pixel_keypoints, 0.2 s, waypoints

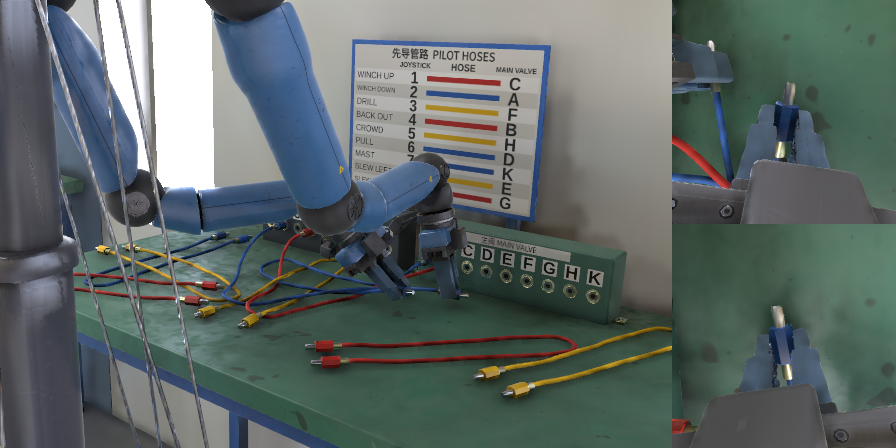R 213 123 1397, 20 97 14, -41 21 -89, 16. L 114 118 1361, 65 76 8, -65 60 -47, 16. Base. Camera 495, 2 -97 -25

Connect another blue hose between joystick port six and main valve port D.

R639468462652561459649566468 L541503465581586468588575463 B500500500
